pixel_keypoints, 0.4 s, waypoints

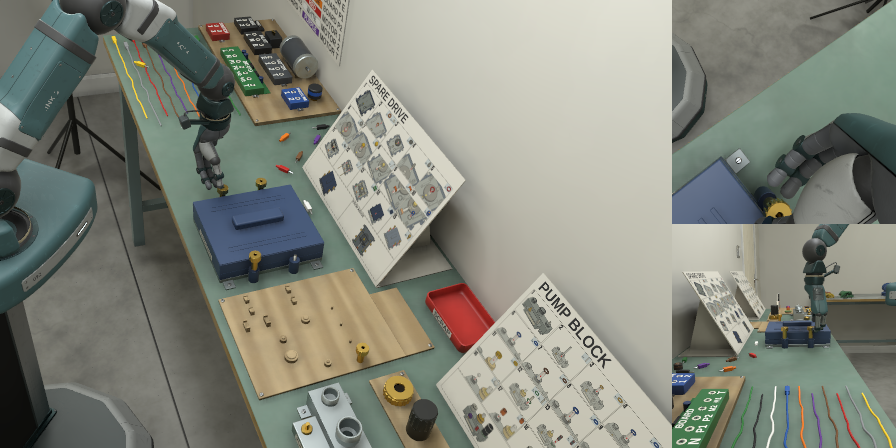R -265 -92 1589, 23 95 19, -51 -5 86, 27, tips 15 26 125, 24 68 125, 6 68 125. Base. Camera 1109, 12 -73 -67

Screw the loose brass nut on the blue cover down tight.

R350387462391442498376452483t500501500i500500500m500500500 B500500500
